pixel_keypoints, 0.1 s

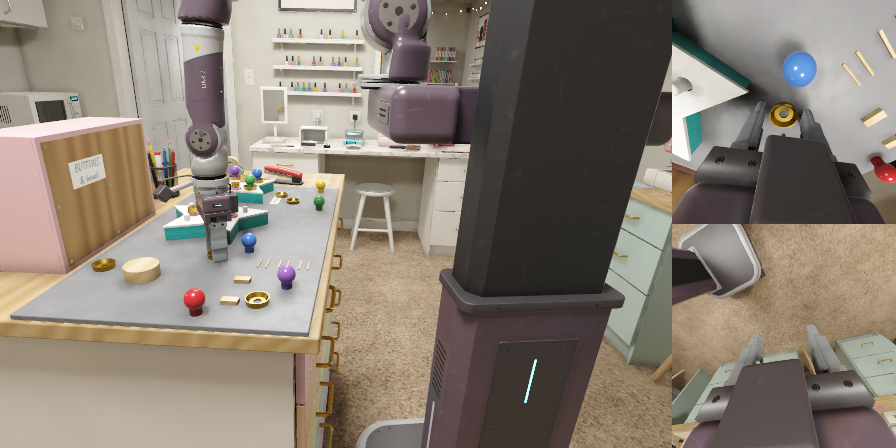R 507 -191 1046, -2 94 34, 13 -34 93, 63. L -239 53 782, -2 94 35, 46 32 -83, 51. Base. Camera 348, 2 -94 -35

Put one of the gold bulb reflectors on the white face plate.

R694324500691397500681389500 L377452499384545510379531490 B500500500
